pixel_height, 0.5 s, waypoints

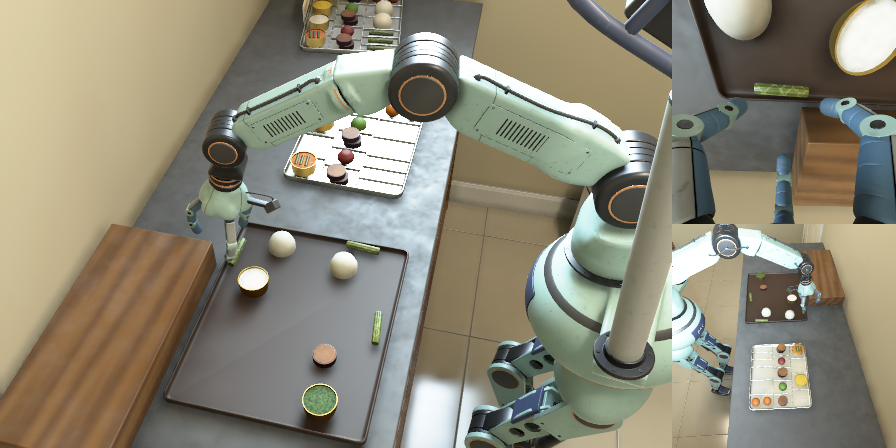R -228 1003 915, -16 99 4, -66 -8 -75, 85, tips 0 -51 146, 43 25 147, -44 25 147. Base. Camera 1067, -1 73 68, 100 1 0

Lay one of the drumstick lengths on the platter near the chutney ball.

R226245025500510501502t500500500i500500500m500500500 B500500500
